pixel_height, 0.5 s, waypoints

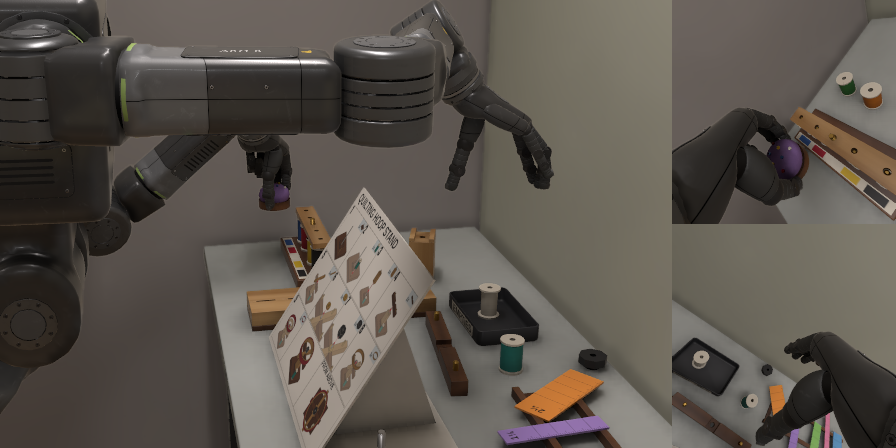R 211 371 1209, 0 100 0, 98 0 20, 96, tips 15 -12 123, 21 106 124, 4 106 125, -13 107 122, -28 104 102. L -108 505 1552, 0 100 0, -21 0 -98, 45, tips 15 -17 124, 24 -77 125, 6 -78 125, -10 -42 57, -22 -42 51. Base. Camera 638, 0 34 94, 100 0 0

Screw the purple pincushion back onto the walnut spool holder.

R494179267500500500500 L300193137500457500485t502478496i499510498m500511497r500500500l500500500 B500500500
